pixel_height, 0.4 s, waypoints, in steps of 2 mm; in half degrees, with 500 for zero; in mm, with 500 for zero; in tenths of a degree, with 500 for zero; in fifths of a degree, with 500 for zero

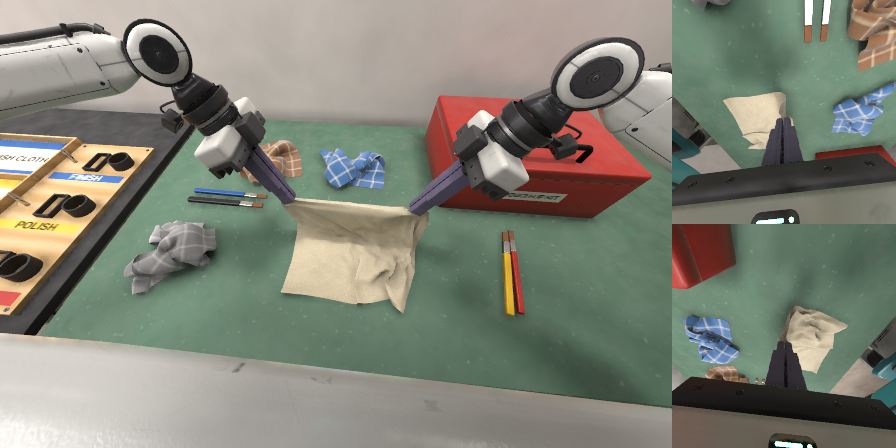R 156 342 285, -43 90 6, -14 0 -99, 2. L -96 343 314, 43 90 -4, 9 0 100, 2. Base. Head 6 54. Camera 1268, 0 81 58, 100 0 0

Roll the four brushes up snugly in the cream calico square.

R411205443499499482498 L292196442502501518498 B500500500
